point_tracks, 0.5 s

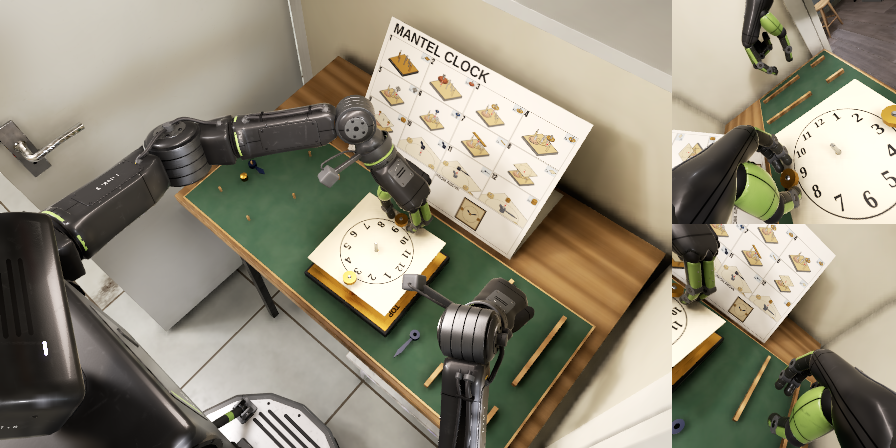R 239 152 901, 8 49 87, 67 -67 32, 29, tips 14 25 124, 24 68 125, 6 68 125, -10 40 66, -21 39 60. L 121 -11 1040, 9 49 87, -79 -50 36, 27, tips 18 -26 123, 23 -69 125, 6 -67 124, -10 -43 57, -22 -42 51. Base. Camera 1007, -8 -49 -87
0: (497.1, 288.7, 0.797)
1: (475.6, 329.2, 0.893)
2: (493.5, 307.2, 0.908)
3: (0.014, 0.025, 0.124)
4: (0.024, 0.068, 0.125)
5: (0.006, 0.068, 0.125)
6: (-0.010, 0.040, 0.066)
7: (-0.021, 0.039, 0.060)
10: (401.8, 181.1, 0.936)
11: (390.3, 210.8, 1.048)
12: (411.5, 223.4, 1.031)
13: (0.018, -0.026, 0.123)
14: (0.023, -0.069, 0.125)
15: (0.006, -0.067, 0.124)
16: (-0.010, -0.043, 0.057)
17: (-0.022, -0.042, 0.051)
base: (0.000, 0.000, 0.000)

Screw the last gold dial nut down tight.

0: (497.0, 288.5, 0.797)
1: (475.6, 328.9, 0.893)
2: (493.4, 307.1, 0.909)
3: (0.015, 0.025, 0.124)
6: (-0.010, 0.041, 0.066)
10: (402.1, 181.2, 0.937)
11: (387.7, 213.7, 1.047)
12: (413.9, 220.5, 1.036)
13: (0.015, -0.024, 0.124)
14: (0.024, -0.069, 0.126)
15: (0.006, -0.069, 0.125)
16: (-0.010, -0.041, 0.065)
17: (-0.021, -0.039, 0.059)
